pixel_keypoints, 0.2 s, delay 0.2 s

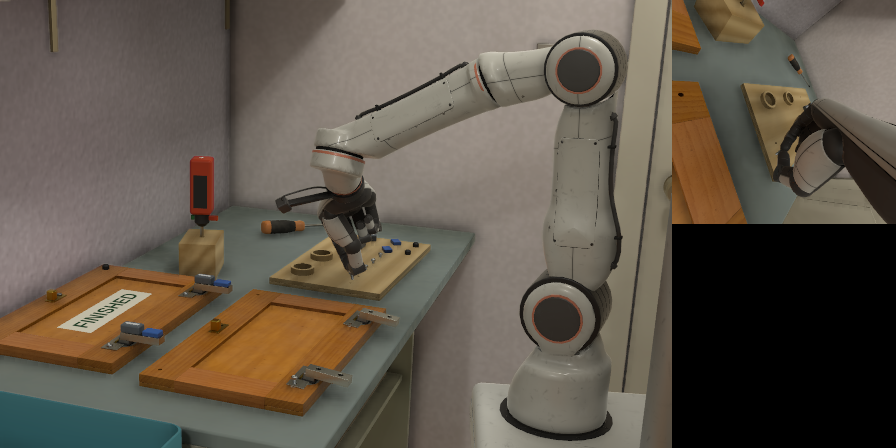R 34 87 1749, 29 90 33, -20 -27 94, 0, tips 24 54 154, 26 77 157, 9 62 97, -14 58 86, -30 57 78. Camera 1391, 3 -96 -26

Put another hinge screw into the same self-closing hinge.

R487501445509599442507593442t500503499i500498498m500500500r500500500l501500500
